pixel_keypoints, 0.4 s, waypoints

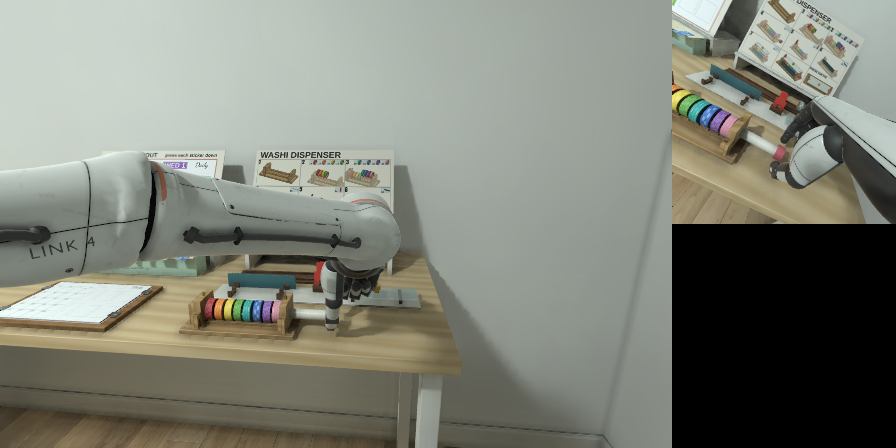R -5 172 707, -13 88 45, 10 -44 89, 24, tips 22 35 176, 21 98 178, 9 62 105, -14 57 94, -30 55 85. Base. Camera 1169, -1 -97 -25

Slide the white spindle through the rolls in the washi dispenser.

R505552500495635508498619493t500508500i501490500m500500500r500500499l500500499 B500500500
